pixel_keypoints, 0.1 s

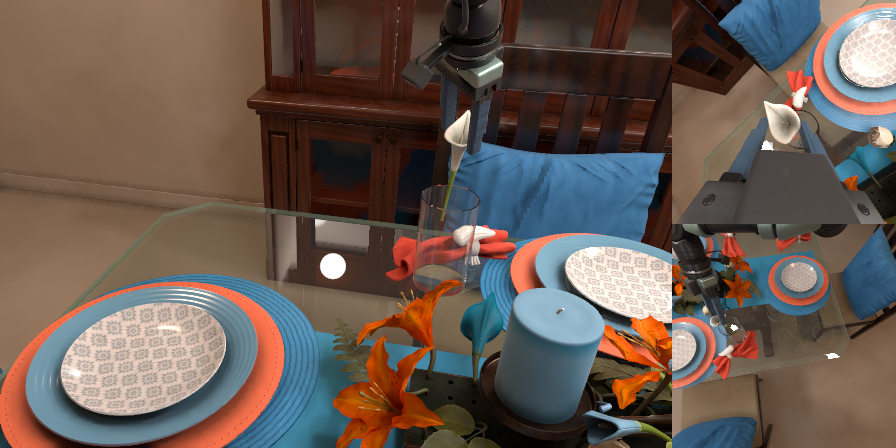R 172 -126 743, 12 55 82, 50 68 -53, 46. Camera 1262, 2 -87 -50

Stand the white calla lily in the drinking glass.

R623315534604388527631427531
